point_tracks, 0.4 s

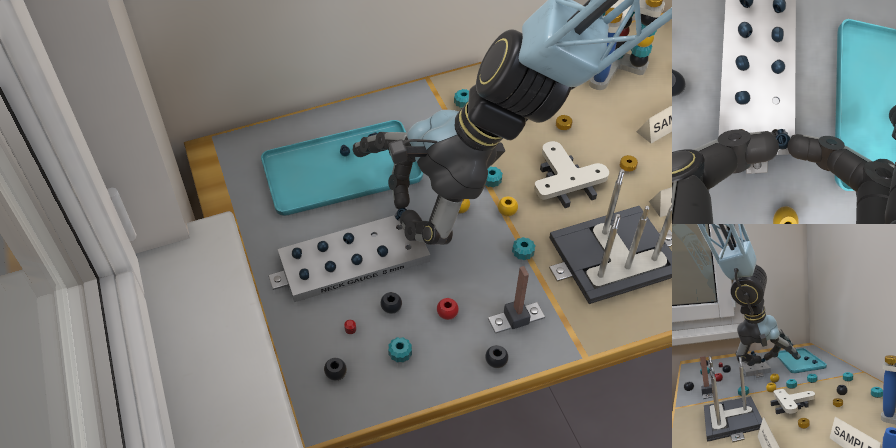R 90 -17 1145, -43 53 73, -27 -85 46, 7, tips 0 -17 158, 30 105 172, 0 14 160, -30 105 172. Base. Camera 1715, -8 -62 -78
0: (449.0, 158.5, 1.058)
1: (405.0, 219.3, 1.139)
2: (398.8, 202.1, 1.152)
3: (0.000, -0.017, 0.158)
4: (0.030, 0.105, 0.172)
5: (0.000, 0.014, 0.160)
6: (-0.030, 0.105, 0.172)
base: (0.000, 0.000, 0.000)

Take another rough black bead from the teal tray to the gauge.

0: (447.9, 152.4, 1.057)
1: (405.2, 215.5, 1.136)
2: (398.9, 203.5, 1.145)
3: (0.000, -0.014, 0.156)
4: (0.030, 0.103, 0.173)
5: (0.000, 0.009, 0.158)
6: (-0.030, 0.102, 0.173)
